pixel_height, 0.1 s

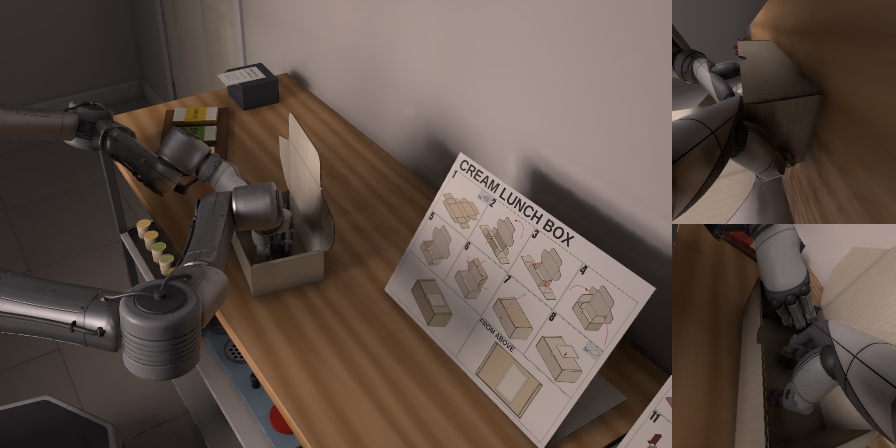R -126 902 1079, 1 100 0, 15 0 99, 38, tips 14 24 133, 24 77 135, 6 79 135, -11 82 131. L -129 887 1212, 75 58 33, -39 -2 92, 4, tips 17 -39 133, 23 -59 132, 6 -60 131, -11 -64 131. Base. Camera 920, 0 60 80, 100 0 0

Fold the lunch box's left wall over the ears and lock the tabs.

R270260007499500501504t500499501i501503501m500501501 L274216016500504495496t504466483i498512495m500501499r500500500 B500500500
